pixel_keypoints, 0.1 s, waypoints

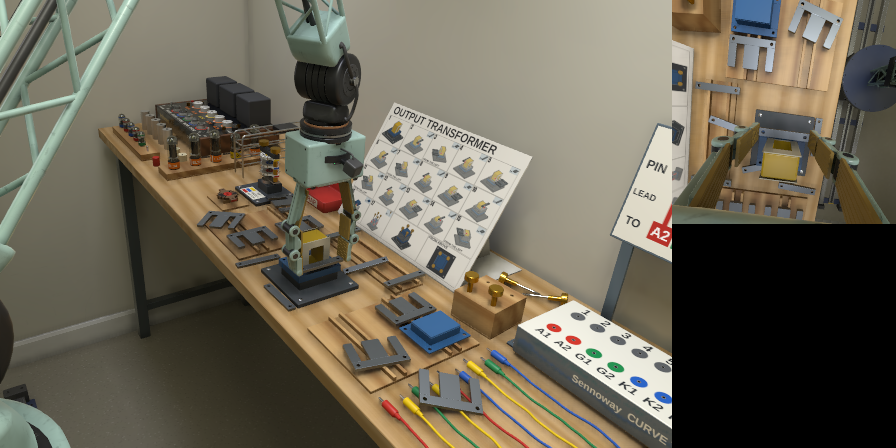R -29 59 1130, -5 89 45, -83 21 -51, 95. Camera 639, 5 -89 -45

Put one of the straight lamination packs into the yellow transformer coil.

R484464511505538509458559512
